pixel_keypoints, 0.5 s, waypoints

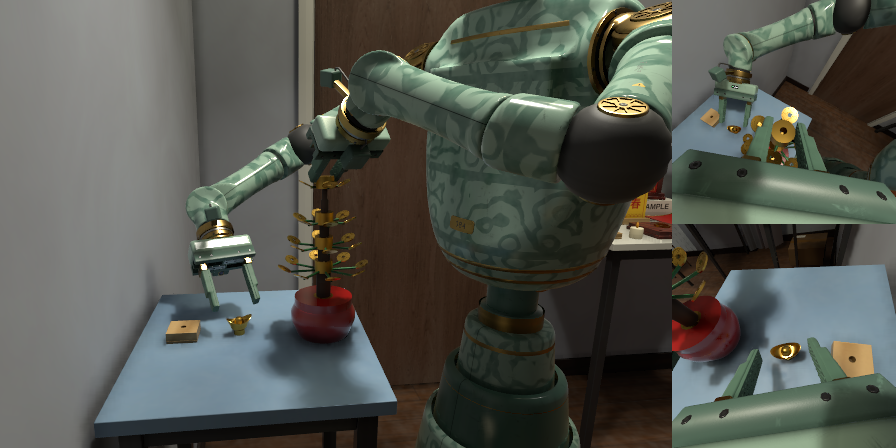R -177 133 845, 36 79 -49, -87 10 -48, 62. L -17 -83 789, -38 47 80, 88 -9 47, 29. Base. Camera 383, 2 -97 -23

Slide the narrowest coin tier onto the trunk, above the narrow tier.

R382528500 L519364503502429501477431504 B500500500
